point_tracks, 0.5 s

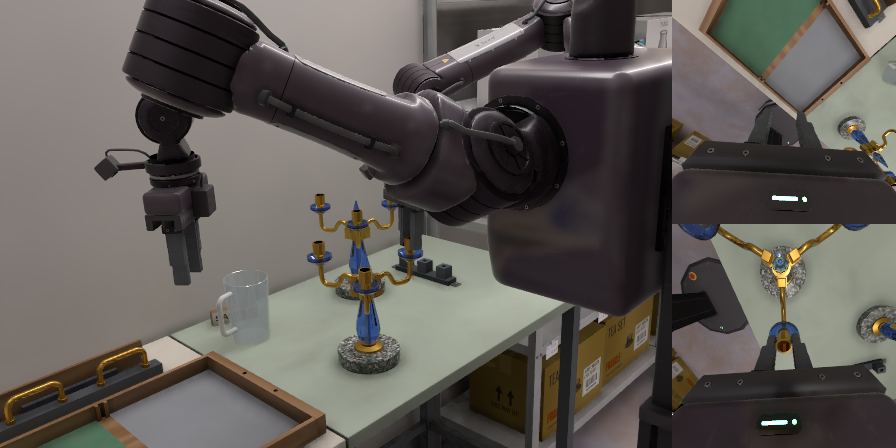R 138 32 1275, 3 96 28, -51 -23 83, 21. L -197 61 921, 6 95 31, 15 -31 94, 35. Base. Camera 638, -6 -95 -30
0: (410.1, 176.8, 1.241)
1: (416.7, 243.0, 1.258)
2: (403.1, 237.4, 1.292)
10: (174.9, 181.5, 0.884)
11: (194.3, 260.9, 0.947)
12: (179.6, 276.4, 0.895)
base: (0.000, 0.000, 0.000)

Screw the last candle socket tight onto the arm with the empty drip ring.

0: (410.1, 176.6, 1.242)
1: (405.7, 242.7, 1.261)
2: (413.3, 237.5, 1.290)
10: (175.0, 181.5, 0.884)
11: (194.3, 261.0, 0.946)
12: (179.5, 276.5, 0.895)
